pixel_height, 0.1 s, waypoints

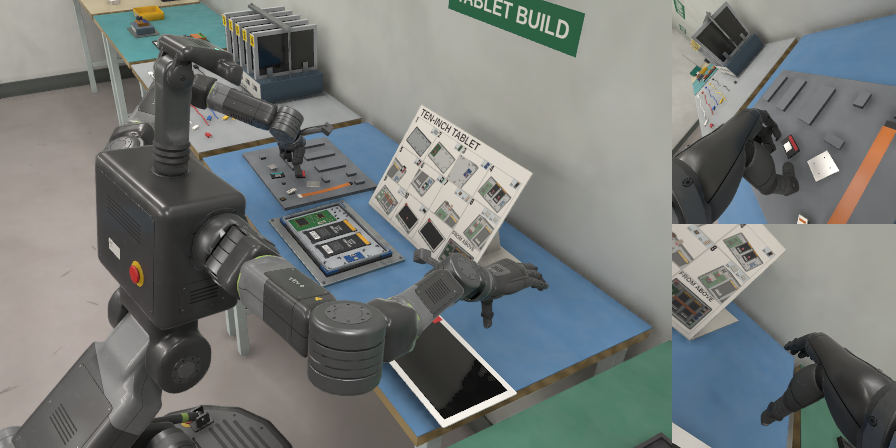R 332 773 923, 37 91 20, 72 -42 55, 96, tips 15 -12 123, 21 106 124, 4 106 125, -13 107 122, -28 104 102. L -95 842 1568, 5 100 5, 0 5 -100, 26, tips 16 -18 106, 16 -75 108, 6 -43 74, -10 -40 66, -22 -39 60. Base. Camera 878, 0 55 84, 100 -1 0

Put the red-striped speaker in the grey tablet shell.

R507300105t500500500 L299169033496493503499t500501501i500500500m500500500r501500500l501500500
